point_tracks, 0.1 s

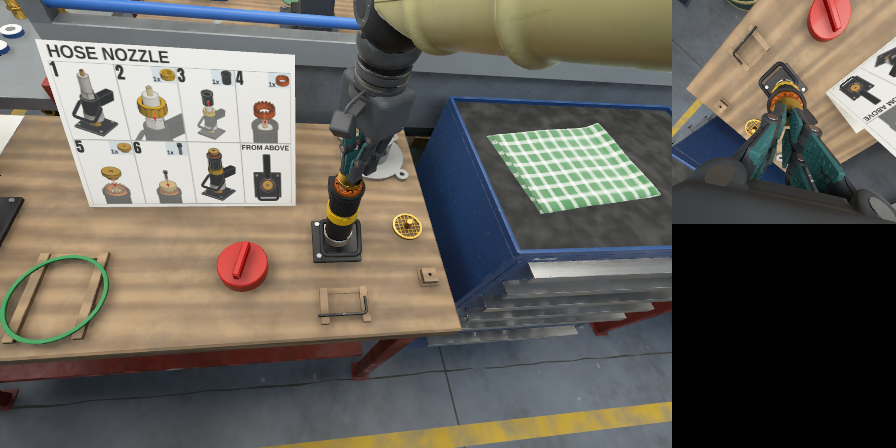R 36 -93 503, -11 52 85, -59 -72 37, 8. Camera 599, 11 -54 -84
0: (374.5, 98.4, 0.402)
1: (363.9, 169.5, 0.498)
2: (352.9, 158.0, 0.509)

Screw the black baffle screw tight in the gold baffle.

0: (376.3, 102.3, 0.399)
1: (361.9, 172.9, 0.494)
2: (359.2, 163.2, 0.505)
